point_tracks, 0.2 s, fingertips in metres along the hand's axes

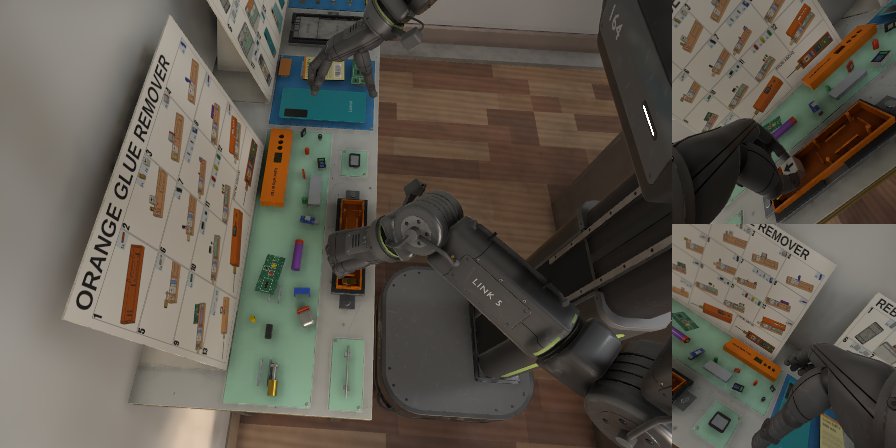R 13 -225 721, -4 63 78, -100 -7 1, 81, tips 13 -10 103, 18 89 104, 3 90 105, -11 90 102, -24 88 86. L 17 59 705, -3 45 89, 100 6 0, 8, tips 13 -24 104, 13 -53 105, 6 -37 54, -8 -34 50, -18 -33 45. Base. Camera 687, 2 -45 -89
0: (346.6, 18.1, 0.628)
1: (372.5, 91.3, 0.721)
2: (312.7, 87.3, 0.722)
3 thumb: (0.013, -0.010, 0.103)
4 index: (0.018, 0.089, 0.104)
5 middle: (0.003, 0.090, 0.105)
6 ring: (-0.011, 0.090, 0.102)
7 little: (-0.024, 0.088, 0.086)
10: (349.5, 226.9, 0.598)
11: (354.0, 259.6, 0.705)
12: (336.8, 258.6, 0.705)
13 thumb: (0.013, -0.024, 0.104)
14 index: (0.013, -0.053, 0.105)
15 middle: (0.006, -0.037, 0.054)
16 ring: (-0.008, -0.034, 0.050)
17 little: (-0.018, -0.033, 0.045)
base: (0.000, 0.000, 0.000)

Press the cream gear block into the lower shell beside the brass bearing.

0: (346.8, 18.1, 0.628)
1: (372.5, 91.3, 0.721)
2: (312.8, 87.2, 0.722)
10: (350.0, 226.9, 0.596)
11: (351.9, 259.5, 0.703)
12: (339.8, 258.8, 0.703)
13 thumb: (0.014, -0.035, 0.101)
14 index: (0.015, -0.041, 0.101)
15 middle: (0.006, -0.038, 0.053)
16 ring: (-0.008, -0.035, 0.048)
17 little: (-0.018, -0.034, 0.043)
